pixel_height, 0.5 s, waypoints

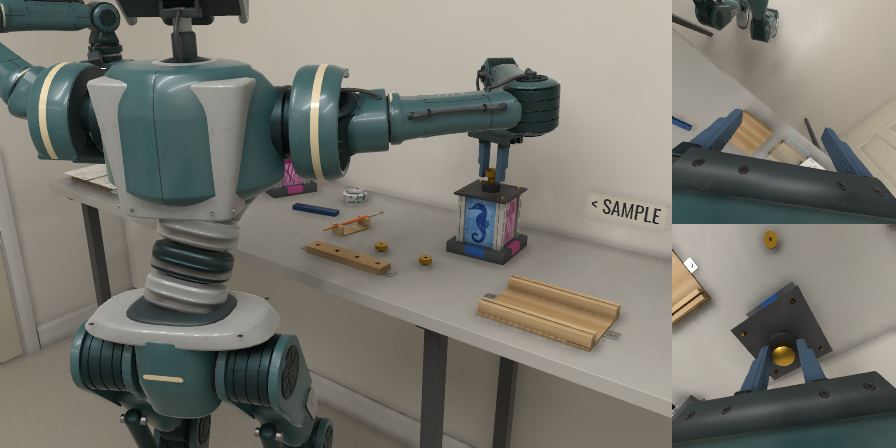R 325 390 1321, 0 100 0, -55 0 84, 36. L -491 277 1416, 0 100 0, -99 0 17, 110. Base. Camera 562, 0 35 94, 100 1 0

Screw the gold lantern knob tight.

R491172172500500500481 L114116285
